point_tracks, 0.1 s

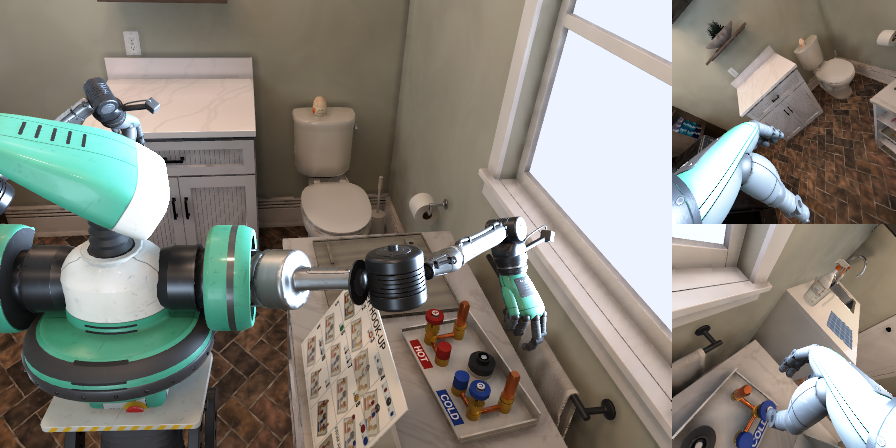R 384 224 1152, -6 79 60, 38 58 -72, 56, tips 15 11 124, 23 82 125, 7 83 126, -10 40 66, -22 39 60. L -501 -169 1364, -4 83 56, 6 56 -83, 96, tips 15 12 123, 21 -106 124, 4 -106 125, -13 -107 122, -28 -104 102. Base. Camera 1884, 4 -83 -56
0: (533.5, 288.4, 1.080)
1: (506.8, 316.9, 1.180)
2: (529.3, 343.0, 1.125)
3: (0.015, 0.011, 0.124)
4: (0.023, 0.082, 0.125)
5: (0.007, 0.083, 0.126)
6: (-0.010, 0.040, 0.066)
7: (-0.022, 0.039, 0.060)
10: (125.4, 109.6, 1.297)
11: (127.7, 166.2, 1.316)
12: (139.1, 144.9, 1.412)
13: (0.015, 0.012, 0.123)
14: (0.021, -0.106, 0.124)
15: (0.004, -0.106, 0.125)
16: (-0.013, -0.107, 0.122)
17: (-0.028, -0.104, 0.102)
base: (0.000, 0.000, 0.000)

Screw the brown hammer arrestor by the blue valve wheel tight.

0: (524.5, 283.5, 1.075)
1: (497.3, 315.3, 1.170)
2: (522.9, 339.5, 1.116)
4: (0.023, 0.083, 0.125)
7: (-0.021, 0.039, 0.060)
